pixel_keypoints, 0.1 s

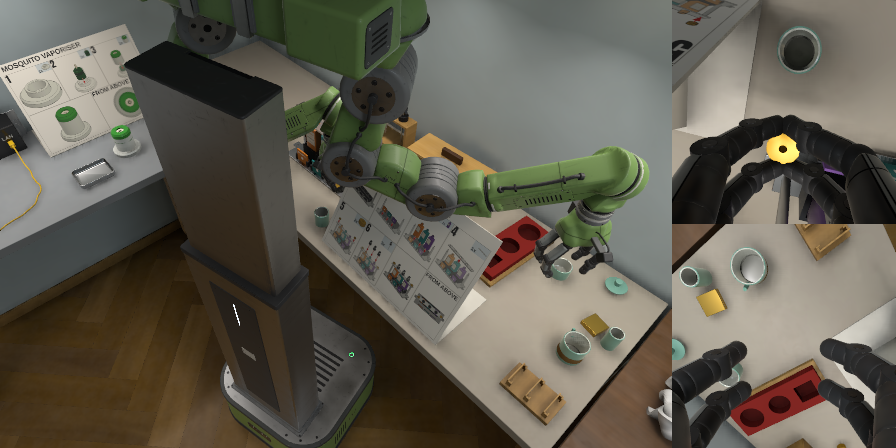R 469 82 995, 1 66 75, -99 8 -6, 56, tips 18 -36 146, 18 36 147, -18 36 147, -18 -36 146. L 11 -111 1352, 8 70 71, -78 -40 48, 0, tips 19 4 146, 18 -6 147, -18 -6 145, -18 5 145. Base. Camera 1039, -1 -66 -75

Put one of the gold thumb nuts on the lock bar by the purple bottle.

R747500500743555500706560500t500500500i500500500m500500500r500499500 L493365485494417487501419490t500486493i500520489m500517491r500484491 B500500500
